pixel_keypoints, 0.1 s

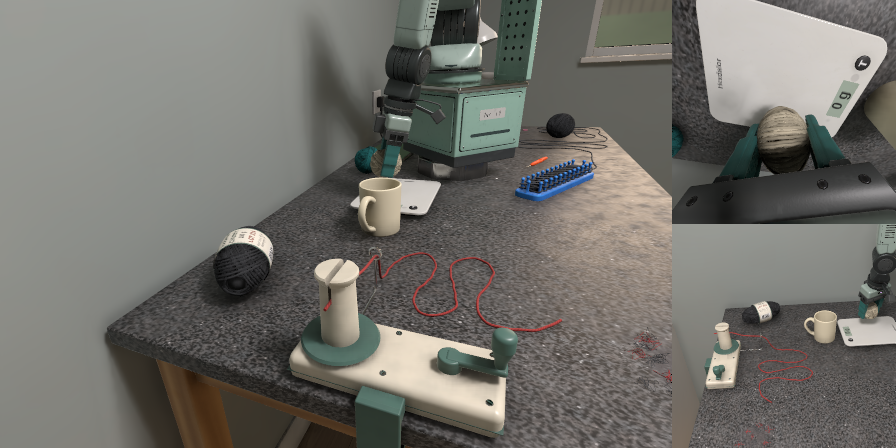R 115 -131 868, -15 88 45, 1 45 -89, 53. Camera 1069, -5 -91 -41

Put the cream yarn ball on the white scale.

R571343518557413513561427522
